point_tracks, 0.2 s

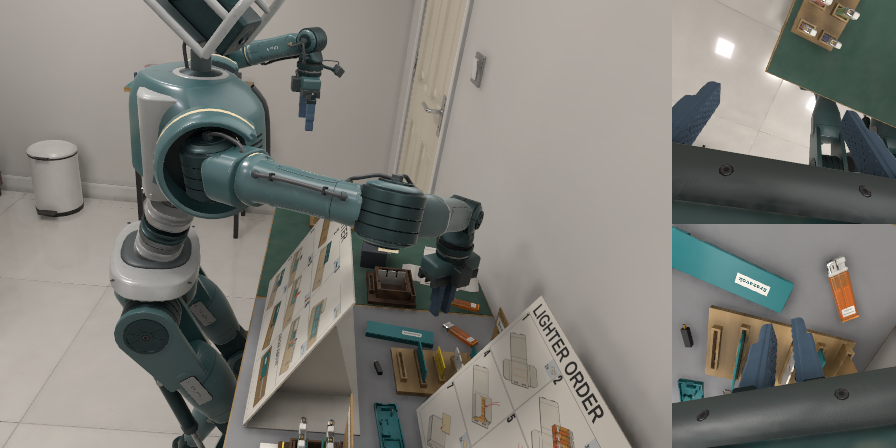R 208 166 1071, -10 88 46, 87 -15 48, 15. L -83 -286 1466, -11 88 46, 20 47 -86, 110. Base. Camera 708, 11 -88 -46
0: (451.2, 255.0, 1.016)
1: (432.1, 308.4, 1.063)
2: (445.9, 304.5, 1.080)
10: (308.2, 74.0, 1.412)
11: (308.3, 125.9, 1.411)
12: (301.1, 111.5, 1.522)
base: (0.000, 0.000, 0.000)

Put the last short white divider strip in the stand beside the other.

0: (460.1, 262.6, 0.990)
1: (439.3, 316.4, 1.038)
2: (454.9, 313.9, 1.051)
10: (308.3, 74.2, 1.412)
11: (308.3, 126.0, 1.411)
12: (301.1, 111.6, 1.523)
